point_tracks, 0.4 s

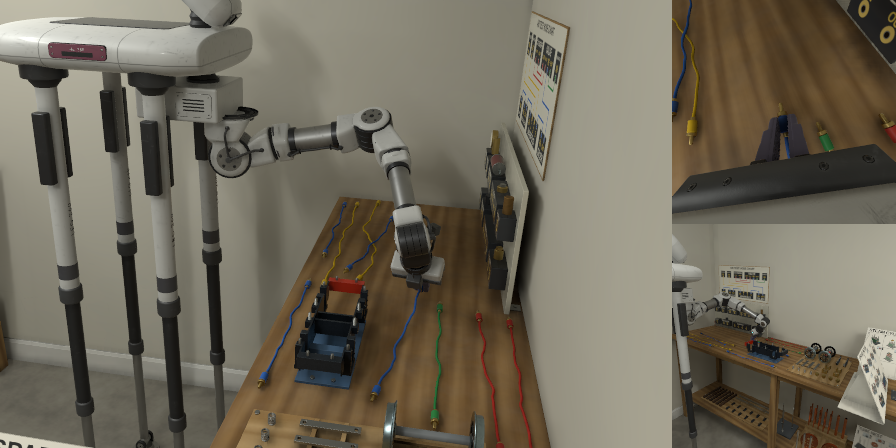R 201 144 1481, 20 50 84, 94 16 -31, 12. Base. Camera 717, 4 -93 -37
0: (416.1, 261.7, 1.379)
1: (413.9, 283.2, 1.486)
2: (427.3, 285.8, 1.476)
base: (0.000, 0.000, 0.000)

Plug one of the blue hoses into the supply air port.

0: (417.3, 237.1, 1.452)
1: (423.1, 260.7, 1.553)
2: (430.7, 262.7, 1.543)
